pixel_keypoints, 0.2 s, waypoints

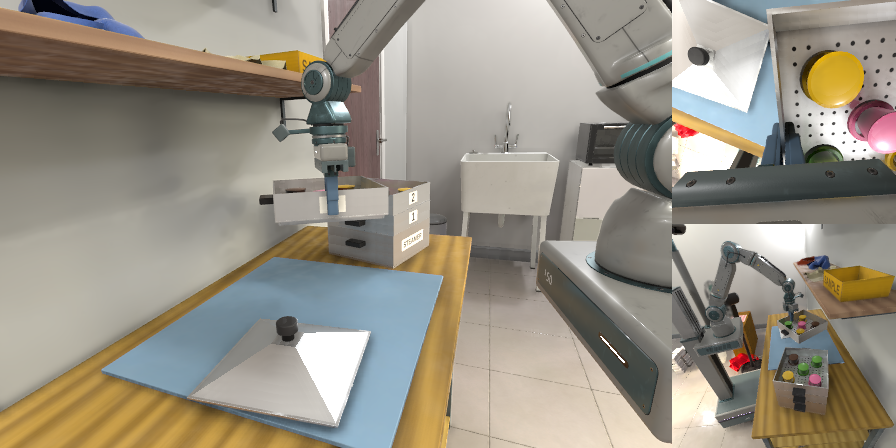R -7 -30 706, 4 97 24, -17 -23 96, 3. Camera 382, -4 -96 -27

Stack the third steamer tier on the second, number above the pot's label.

R513351519517448527514445518
